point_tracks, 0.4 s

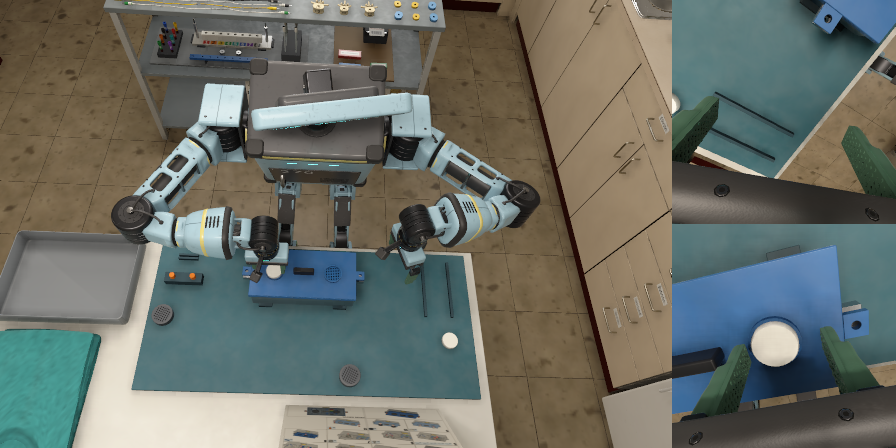R -188 127 1324, -5 49 87, -100 -4 -4, 63. L 176 99 1264, -6 48 88, -30 -84 44, 110. Base. Camera 1358, 5 -48 -88
0: (265.6, 248.9, 1.220)
1: (283.5, 268.1, 1.326)
2: (254.2, 267.1, 1.323)
10: (408.6, 239.8, 1.159)
11: (391.5, 239.0, 1.293)
12: (408.9, 281.1, 1.236)
base: (0.000, 0.000, 0.000)

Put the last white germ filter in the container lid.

0: (234.2, 258.1, 1.203)
1: (256.9, 276.8, 1.309)
2: (223.1, 275.8, 1.305)
10: (423.0, 261.6, 1.170)
11: (403.8, 268.1, 1.290)
12: (422.3, 291.1, 1.261)
